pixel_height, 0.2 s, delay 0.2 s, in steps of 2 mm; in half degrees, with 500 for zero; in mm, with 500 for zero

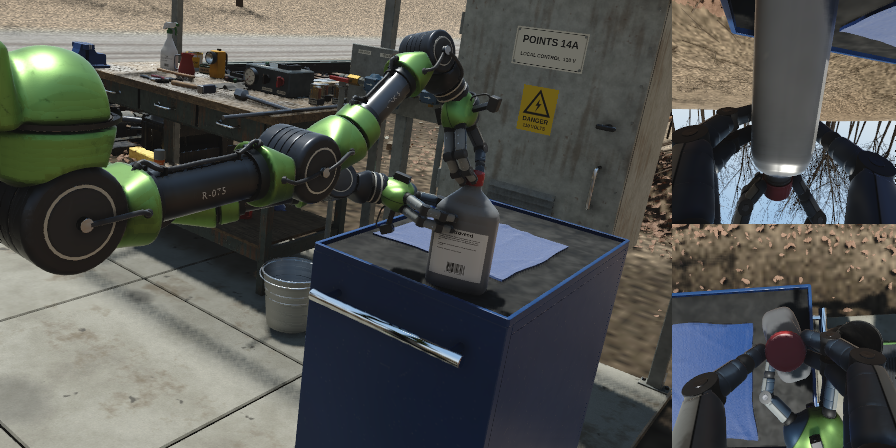R 281 296 1211, 32 91 -25, -61 0 -79, 31, tips 0 -24 145, 12 24 146, -12 25 146. L 259 384 1219, 89 18 -41, 42 0 91, 49, tips 0 33 145, 12 -34 146, -12 -34 146. Camera 1428, 3 32 95, 100 -10 0

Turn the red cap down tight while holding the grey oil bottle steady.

R471171568500425500509t500495500i500506500m500505500 L452216522500500500485t500476494i500522494m500524494
